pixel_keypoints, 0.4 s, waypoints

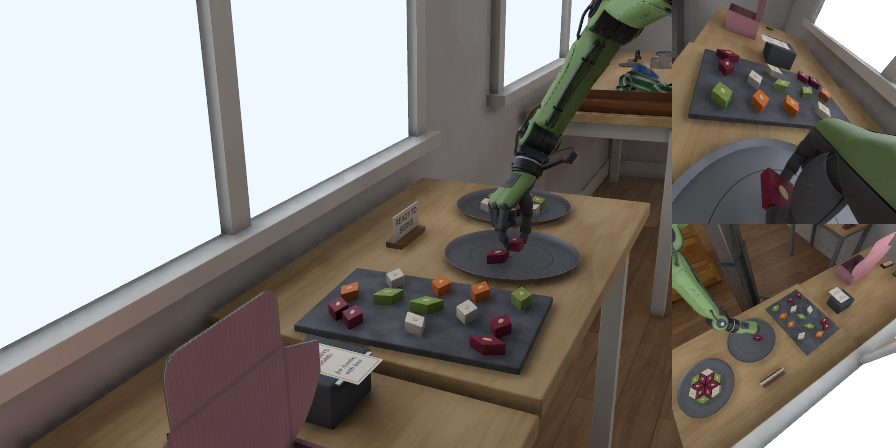R 370 32 1516, 13 97 21, -86 21 -46, 16, tips 15 26 124, 16 69 125, 7 44 66, -10 42 59. Base. Camera 622, -5 -94 -34

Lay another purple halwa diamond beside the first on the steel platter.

R679462495680542504673546508t501504499i500497499m500500500r500499501 B500500500
